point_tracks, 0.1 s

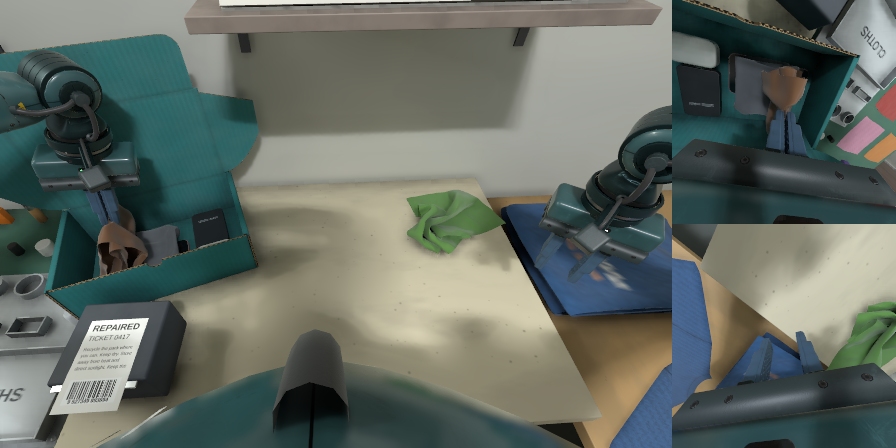R 325 61 475, 1 67 74, -84 -40 37, 34. L -361 -13 520, -20 71 67, -90 13 -41, 2. Base. Head -3 48. Camera 499, 0 -67 -74
0: (608.9, 207.1, 0.386)
1: (578.4, 273.7, 0.465)
2: (538.3, 257.0, 0.485)
10: (84.7, 150.0, 0.439)
11: (99.9, 215.7, 0.515)
12: (116.6, 214.1, 0.524)
base: (0.000, 0.000, 0.000)
head: (-0.053, 0.838)

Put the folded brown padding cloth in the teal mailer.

0: (608.8, 207.3, 0.386)
1: (578.4, 273.9, 0.465)
2: (538.2, 257.2, 0.485)
10: (102.0, 154.8, 0.451)
11: (110.8, 218.3, 0.525)
12: (125.4, 217.3, 0.534)
